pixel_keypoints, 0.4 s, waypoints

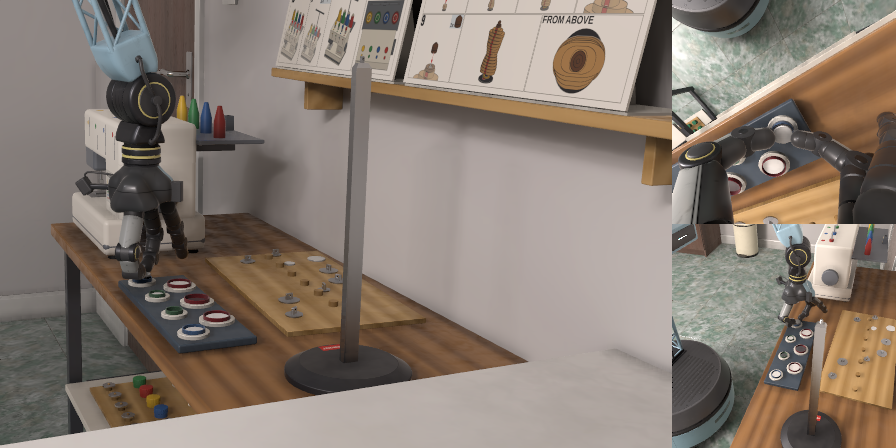R -308 78 1439, -4 98 21, 12 -21 97, 18, tips 0 -23 158, 30 119 161, 0 18 160, -30 119 161. Camera 418, 4 -98 -21

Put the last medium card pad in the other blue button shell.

R306463500303578502310570499t500501500i500500500m500499500r500500500
